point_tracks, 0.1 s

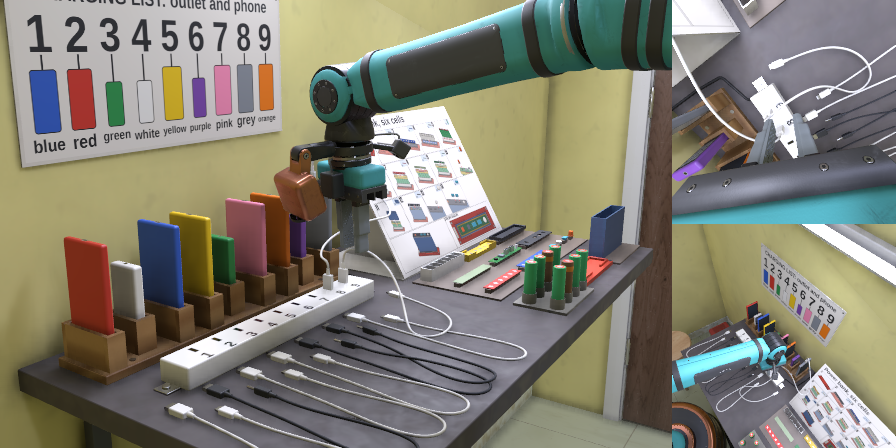R 28 27 1089, 6 96 27, 59 19 -79, 26. Base. Camera 384, -1 -97 -23
0: (349.0, 163.1, 1.057)
1: (344.2, 237.8, 1.107)
2: (362.5, 244.0, 1.071)
base: (0.000, 0.000, 0.000)

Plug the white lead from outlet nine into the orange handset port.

0: (373.6, 160.5, 1.071)
1: (358.3, 235.0, 1.115)
2: (370.3, 242.2, 1.074)
